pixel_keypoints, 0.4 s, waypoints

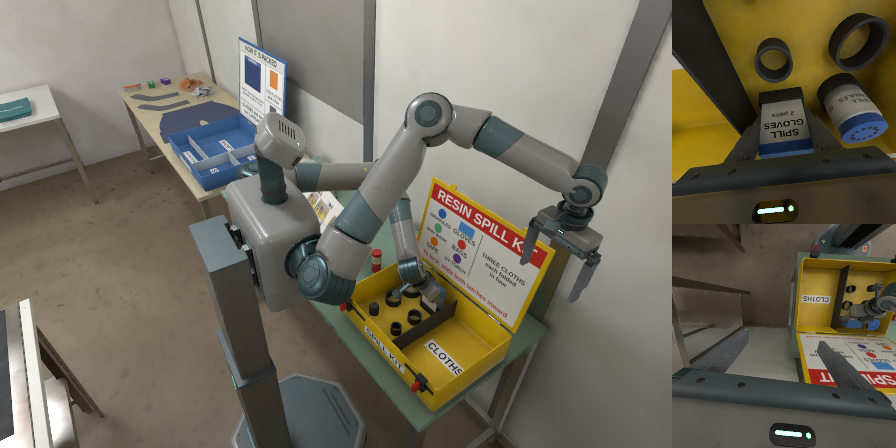R 502 125 1011, 3 78 63, -48 -54 69, 128. L 348 267 1521, 44 48 76, -56 -51 65, 69. Base. Camera 2094, -4 -78 -63

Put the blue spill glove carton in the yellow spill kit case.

R725520500737608500686550500 L586594502588602500604622504 B500500500
